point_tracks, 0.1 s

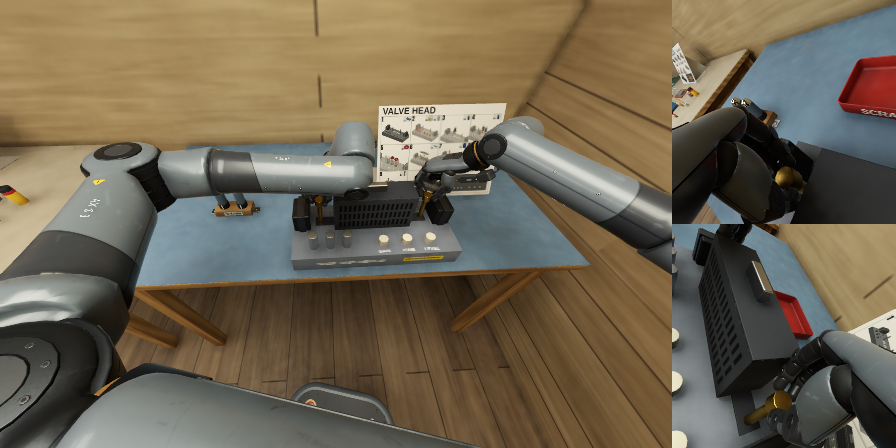R 255 -82 613, 1 65 76, -74 -51 44, 18, tips 16 31 122, 25 66 124, 6 65 124, -14 42 56. L -45 -68 605, 0 65 76, 84 40 -35, 18, tips 15 -29 123, 25 -65 125, 6 -63 124, -14 -43 57. Camera 1357, 0 -66 -75
0: (444.1, 154.4, 0.522)
1: (434.5, 196.3, 0.605)
2: (421.8, 190.1, 0.621)
3: (0.016, 0.031, 0.122)
4: (0.025, 0.066, 0.124)
5: (0.006, 0.065, 0.124)
6: (-0.014, 0.042, 0.056)
10: (315.3, 159.3, 0.514)
11: (324.3, 200.6, 0.598)
12: (312.7, 195.4, 0.611)
13: (0.015, -0.029, 0.123)
14: (0.025, -0.065, 0.125)
15: (0.006, -0.063, 0.124)
16: (-0.014, -0.043, 0.057)

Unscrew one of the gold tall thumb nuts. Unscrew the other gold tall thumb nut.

0: (442.5, 154.2, 0.523)
1: (433.8, 196.4, 0.604)
2: (420.3, 190.0, 0.622)
3: (0.017, 0.031, 0.122)
4: (0.025, 0.069, 0.124)
5: (0.006, 0.068, 0.124)
6: (-0.014, 0.042, 0.057)
10: (314.8, 159.1, 0.515)
11: (324.3, 200.4, 0.598)
12: (311.9, 195.1, 0.612)
13: (0.016, -0.029, 0.123)
14: (0.025, -0.067, 0.125)
15: (0.006, -0.065, 0.124)
16: (-0.014, -0.042, 0.057)
